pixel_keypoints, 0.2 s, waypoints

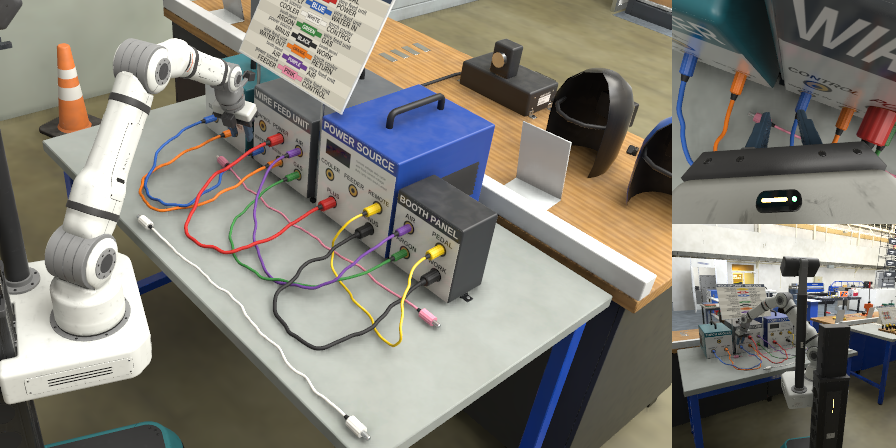R -257 -246 2093, 9 55 83, 91 30 -29, 38. Base. Camera 1162, 7 -81 -59

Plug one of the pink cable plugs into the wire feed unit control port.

R396322502393362501412368505 B500500500
